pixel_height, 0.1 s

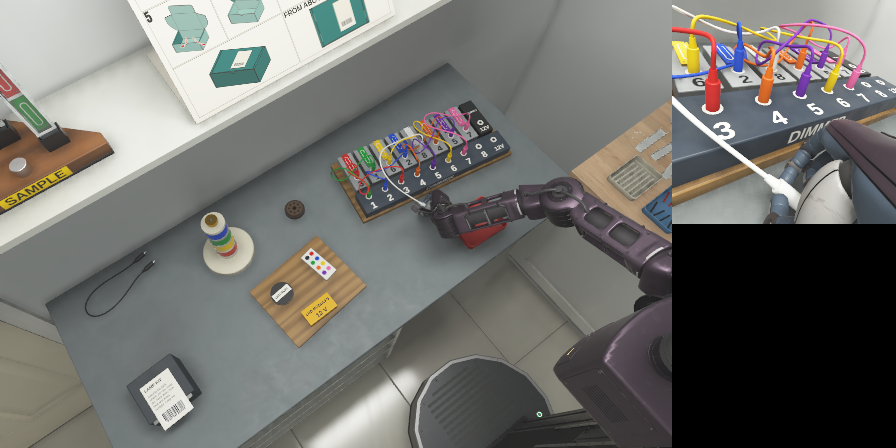R 224 1244 634, -37 91 19, 46 0 89, 2, tips 14 28 90, 15 47 91, 6 37 53, -9 34 48, -18 34 43. Base. Camera 1261, -2 91 42, 100 2 0

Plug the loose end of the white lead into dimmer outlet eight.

R423203030500499500498t502517490i504484489m500501501r500500500l501499500
